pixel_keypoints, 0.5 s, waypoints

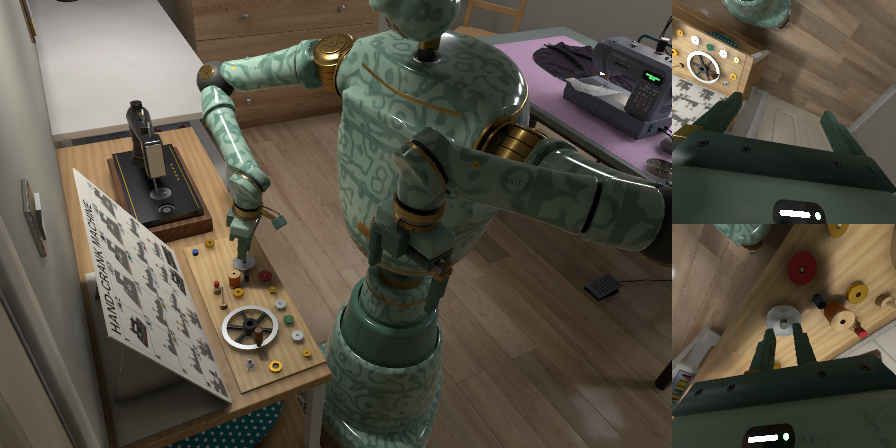R -228 66 1292, -17 76 63, -17 61 -78, 25. L 101 84 791, -7 77 63, 64 52 -57, 110. Base. Camera 940, 7 -77 -63

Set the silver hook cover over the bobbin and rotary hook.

R411487505411534504405552504 L578490500
